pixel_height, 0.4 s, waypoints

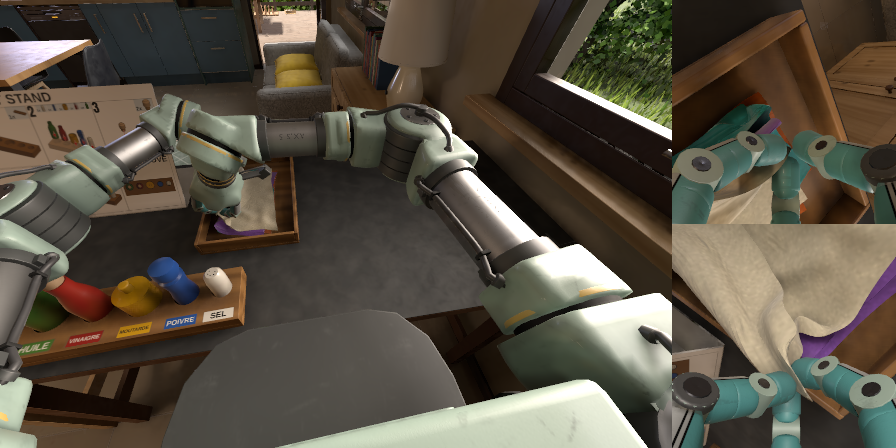R -260 383 392, -39 85 34, -2 37 -93, 0, tips 0 -1 139, 10 8 148, -7 6 147. L -293 419 614, 6 81 58, -24 -55 80, 5, tips 0 15 147, 8 -3 146, -8 -3 146. Base. Head -10 48. Camera 477, 0 75 66, 100 0 0

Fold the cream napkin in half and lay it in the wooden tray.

R220206092501501497500t500505497i494494496m504496497 L235161058500500500495t500499500i496500498m503501499 B500500500 E500500
